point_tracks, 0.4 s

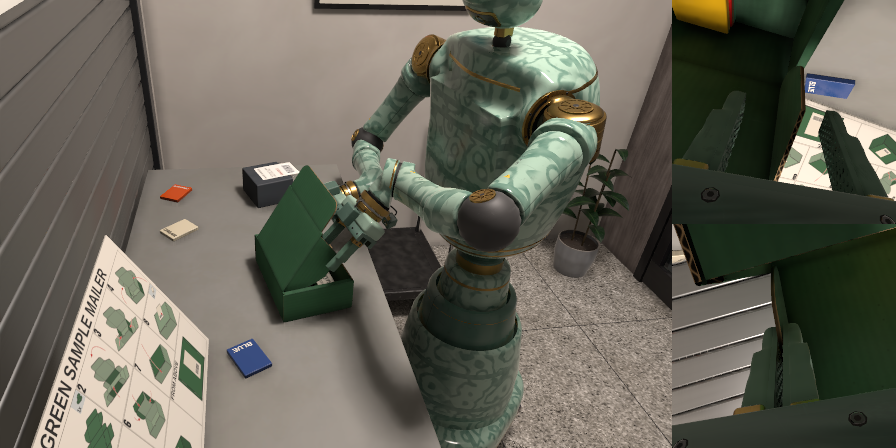R -95 -24 1276, -93 32 -20, 34 49 -80, 2. L -18 64 1106, -67 72 17, 39 54 -75, 55. Base. Camera 790, 5 -84 -53
0: (341.6, 197.0, 1.300)
1: (293.2, 210.5, 1.285)
2: (295.8, 214.9, 1.267)
10: (366.1, 211.5, 1.086)
11: (333.4, 265.3, 1.078)
12: (319.4, 244.0, 1.134)
base: (0.000, 0.000, 0.000)

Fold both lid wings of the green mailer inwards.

0: (341.5, 197.2, 1.301)
1: (293.3, 211.3, 1.285)
2: (295.7, 215.3, 1.269)
10: (378.1, 190.8, 1.063)
11: (352.5, 249.6, 1.056)
12: (332.7, 229.5, 1.108)
